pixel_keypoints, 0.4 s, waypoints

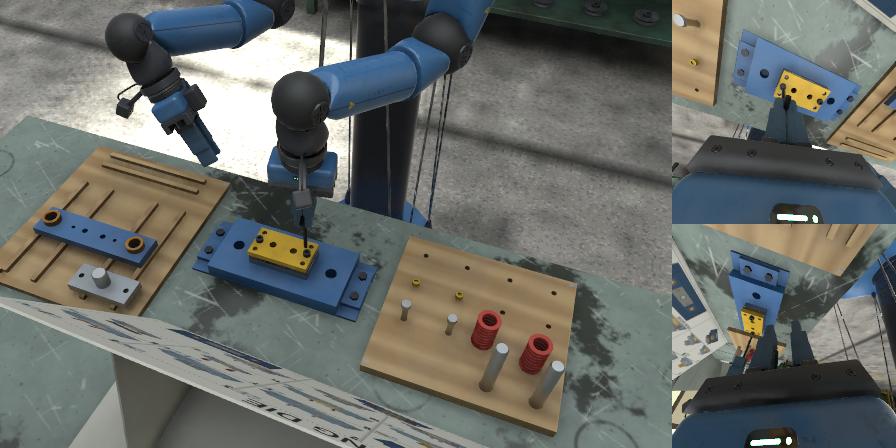R -221 -122 1042, 45 75 48, -4 -52 85, 22. L -50 -12 937, -2 65 76, -99 -12 8, 5. Base. Camera 842, 1 -66 -75

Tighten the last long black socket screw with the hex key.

R333306501370402500375387500 L466403501462490497473484504 B500500500
